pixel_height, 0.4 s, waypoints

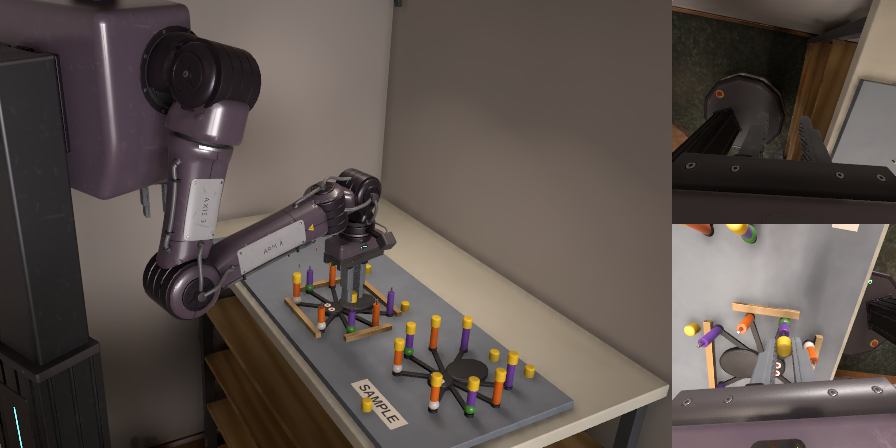R 57 638 1121, 0 100 0, -75 0 -66, 16. L -382 608 1415, 0 100 0, 84 0 54, 34. Base. Camera 745, 2 40 91, 100 -4 0

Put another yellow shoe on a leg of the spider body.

R351292105500500500484 L156209136 B500500500
